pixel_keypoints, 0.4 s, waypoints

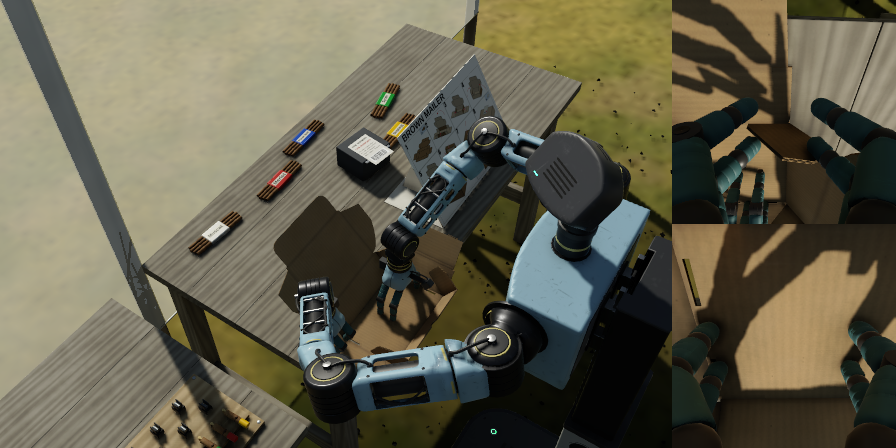R 159 185 1808, 6 66 75, -56 64 -53, 100, tips 19 -58 131, 19 58 131, -19 58 131, -19 -58 131. L -10 266 1685, 15 54 83, -82 -40 40, 40, tips 19 28 131, 19 -28 131, -19 -28 131, -19 28 131. Base. Camera 1495, -6 -66 -75

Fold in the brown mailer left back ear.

R562568506572589503551633507t500505501i500499501m500499501r500500500 L499627510495636514518658516t500500500i500500500m500500500r500499500 B500500500
